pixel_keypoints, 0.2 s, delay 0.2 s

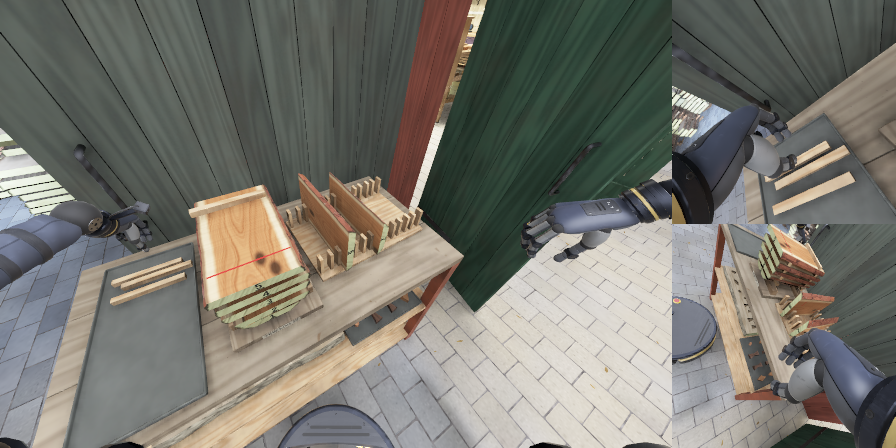R 433 61 460, 0 70 71, -95 -22 22, 34, tips 15 22 124, 21 72 125, 4 71 125, -12 72 121, -27 74 109. L -574 57 675, 0 71 70, 46 62 -63, 28, tips 15 -25 124, 23 -68 125, 7 -69 125, -10 -40 66, -22 -39 59. Base. Head 0 45. Camera 1497, 0 -71 -71

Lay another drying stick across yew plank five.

R755478500t500500500i500500500m500500500r500500500l500500500 L281515569305563559307544564t500500500i500500500r500500499l500500499 B500500500
